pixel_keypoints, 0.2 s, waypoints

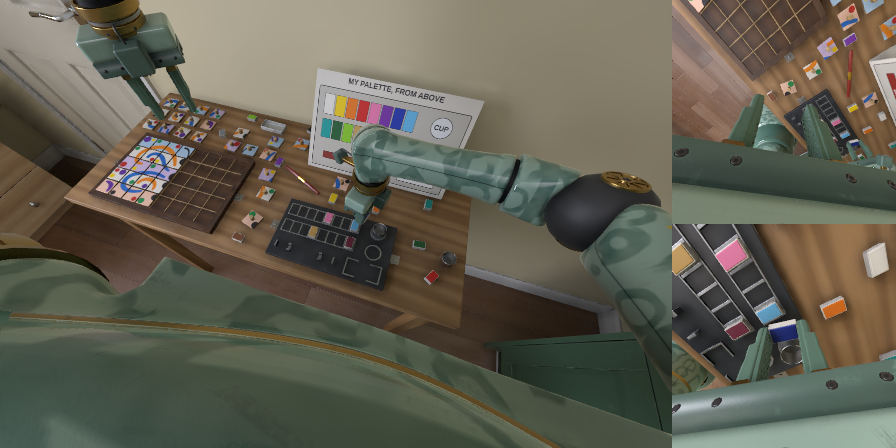R 68 -25 597, 1 46 89, 56 -74 38, 29. L -284 -205 432, 0 48 88, 93 -33 18, 44. Base. Camera 583, 0 -47 -88

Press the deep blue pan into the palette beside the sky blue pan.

R515440508511489515515479499 L286204499
